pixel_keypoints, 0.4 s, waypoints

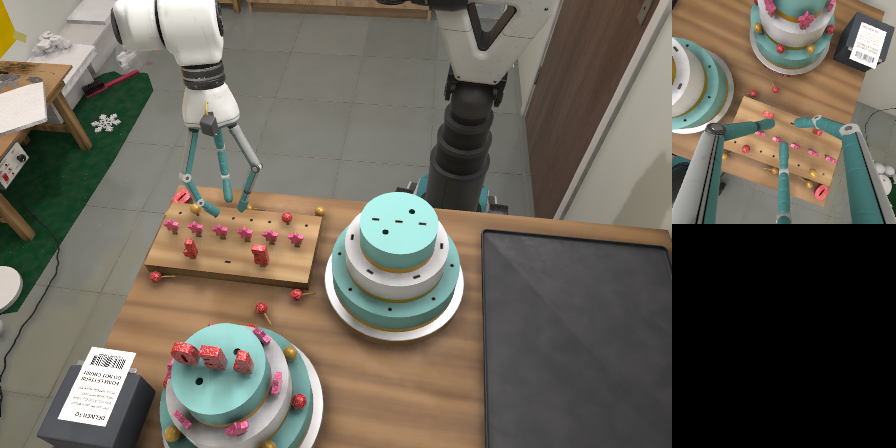R -180 -34 840, 5 84 54, -95 -14 29, 36, tips 0 -23 199, 21 12 199, -22 13 200. Base. Camera 1638, -4 -61 -79

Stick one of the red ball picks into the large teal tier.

R387416516414510520388510509t500501500i498498500m503498500 B500500500
